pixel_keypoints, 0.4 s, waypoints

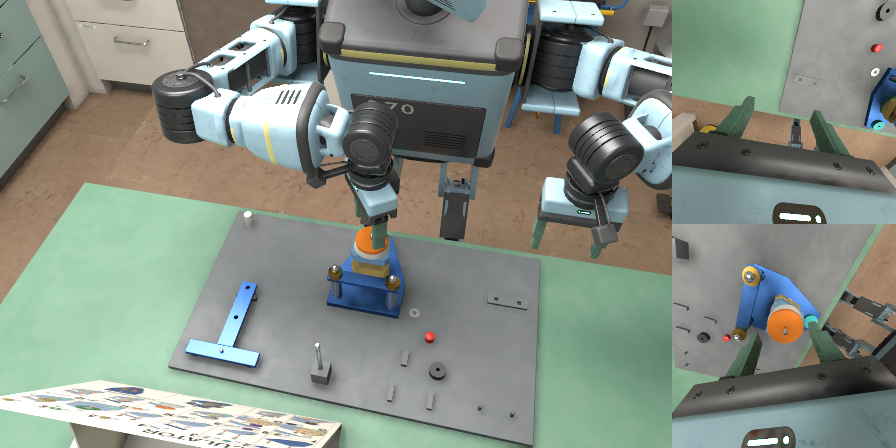R 58 3 1020, 4 64 77, -34 -72 61, 66. L 360 32 937, 5 63 78, -97 -16 19, 78. Base. Camera 1843, -5 -64 -77

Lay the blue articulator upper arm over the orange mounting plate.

R463483481482569493457537473 L748453500 B500500500
